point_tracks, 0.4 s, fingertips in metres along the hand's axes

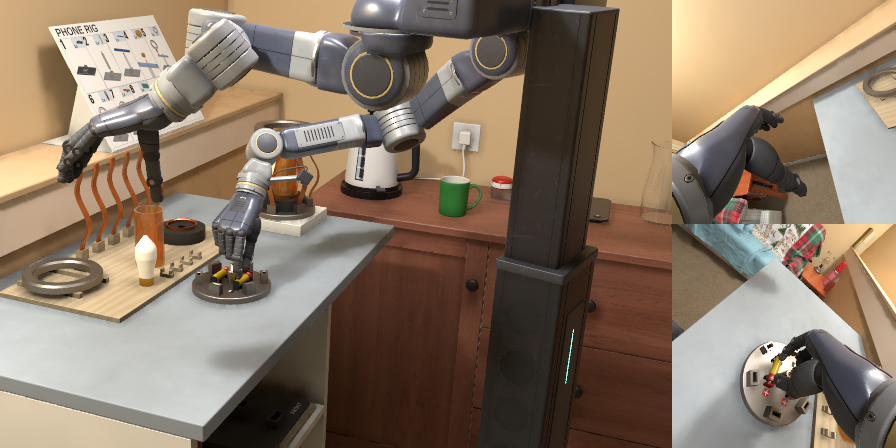R -178 82 1576, -5 95 31, -37 27 -89, 8, tips 15 36 124, 21 74 126, 6 45 65, -10 42 58, -21 41 52. L -298 -56 1113, -24 91 33, 97 26 -2, 96, tips 15 12 123, 21 -106 124, 4 -106 125, -13 -107 122, -28 -104 102. Base. Camera 637, 4 -95 -32
0: (242.5, 205.5, 1.540)
1: (245.2, 263.5, 1.589)
2: (238.4, 268.1, 1.564)
3 thumb: (0.015, 0.036, 0.124)
4 index: (0.021, 0.074, 0.126)
5 middle: (0.006, 0.045, 0.065)
6 ring: (-0.010, 0.042, 0.058)
7 little: (-0.021, 0.041, 0.052)
10: (127.7, 95.7, 1.073)
11: (155.2, 192.8, 1.111)
12: (72.6, 170.5, 1.114)
13 thumb: (0.015, 0.012, 0.123)
14 index: (0.021, -0.106, 0.124)
15 middle: (0.004, -0.106, 0.125)
16 ring: (-0.013, -0.107, 0.122)
17 little: (-0.028, -0.104, 0.102)
base: (0.000, 0.000, 0.000)

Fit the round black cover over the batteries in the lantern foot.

0: (243.6, 196.1, 1.535)
1: (245.9, 254.6, 1.583)
2: (239.1, 259.0, 1.558)
3 thumb: (0.015, 0.036, 0.125)
6 ring: (-0.010, 0.043, 0.058)
10: (129.1, 95.3, 1.072)
11: (156.4, 192.6, 1.110)
12: (73.7, 170.1, 1.113)
base: (0.000, 0.000, -0.001)
